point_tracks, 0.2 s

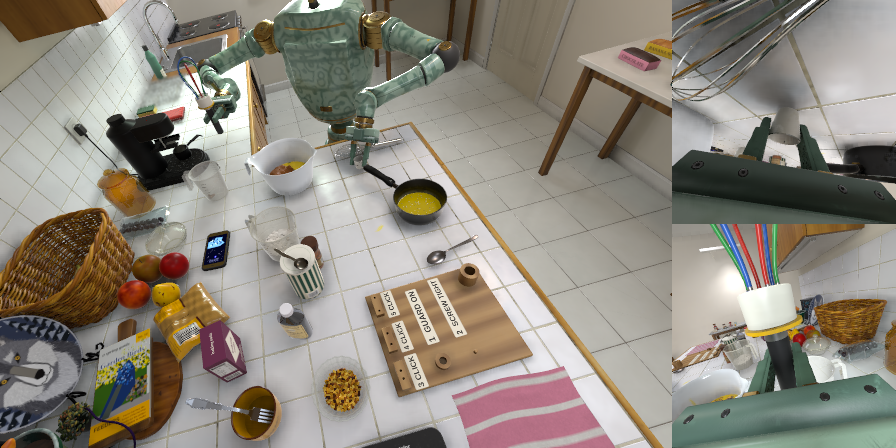R -438 -367 1071, -8 76 -64, -99 4 17, 23. L 80 -221 1101, -13 96 25, 89 22 -40, 36. Base. Camera 736, -16 -64 -75
0: (220.9, 101.1, 1.148)
1: (215.7, 117.8, 1.068)
2: (204.5, 119.0, 1.075)
10: (362.3, 127.1, 1.070)
11: (364.6, 162.8, 1.090)
12: (350.2, 160.5, 1.112)
base: (0.000, 0.000, 0.000)

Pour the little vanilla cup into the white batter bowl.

0: (220.9, 100.9, 1.148)
1: (212.7, 118.0, 1.069)
2: (207.4, 118.5, 1.073)
10: (362.5, 127.5, 1.071)
11: (364.1, 163.1, 1.091)
12: (350.8, 160.9, 1.112)
